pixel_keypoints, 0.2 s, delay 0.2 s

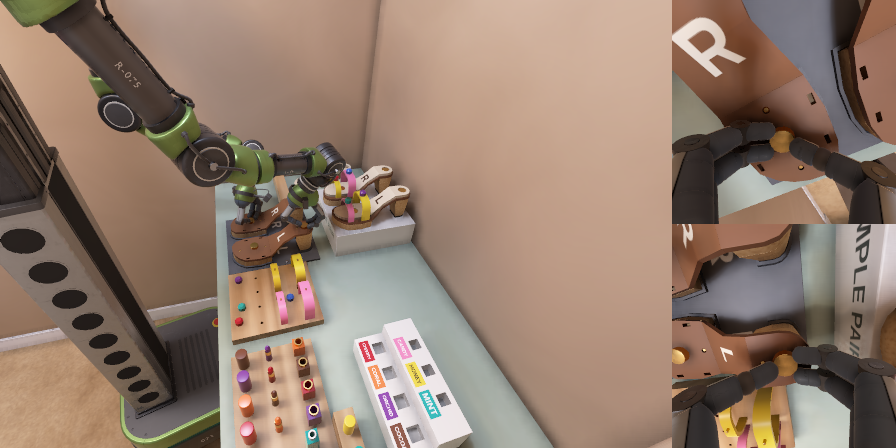R -100 8 984, -5 77 64, 97 -12 22, 13, tips 0 -14 125, 12 16 131, -12 16 130. L -291 -8 1075, -4 76 64, -28 61 -74, 13, tips 0 14 125, 12 -17 131, -12 -16 130. Base. Camera 1539, 5 -76 -64

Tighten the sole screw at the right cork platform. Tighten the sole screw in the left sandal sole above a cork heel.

R466455501464503502470501499t500510495i500489494m500489495 L409452500414499505415493496t500486494i500518488m500517489 B500500500
